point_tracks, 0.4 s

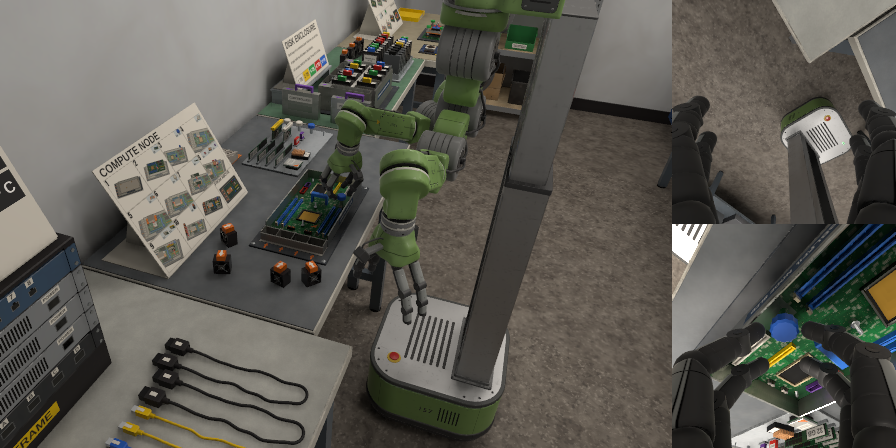R 10 -98 1531, -14 68 72, -89 23 -39, 31, tips 19 -24 146, 18 23 147, -18 23 146, -18 -23 146. L 100 126 1012, -4 81 58, -58 -49 65, 126, tips 18 74 147, 18 -74 147, -18 -74 147, -18 74 147. Base. Camera 863, 4 -81 -58
0: (344.7, 157.0, 1.445)
1: (346.2, 187.2, 1.541)
2: (330.5, 190.9, 1.521)
3: (0.019, -0.024, 0.146)
4: (0.018, 0.023, 0.147)
5: (-0.018, 0.023, 0.146)
6: (-0.018, -0.023, 0.146)
10: (394.4, 239.3, 0.942)
11: (364.1, 268.2, 1.060)
12: (413.4, 312.3, 0.965)
13: (0.018, 0.074, 0.147)
14: (0.018, -0.074, 0.147)
15: (-0.018, -0.074, 0.147)
16: (-0.018, 0.074, 0.147)
base: (0.000, 0.000, 0.000)

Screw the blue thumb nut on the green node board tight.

0: (345.9, 155.5, 1.444)
1: (342.8, 185.4, 1.542)
2: (331.0, 192.0, 1.509)
10: (394.4, 239.2, 0.942)
11: (364.1, 268.1, 1.059)
12: (413.4, 312.3, 0.965)
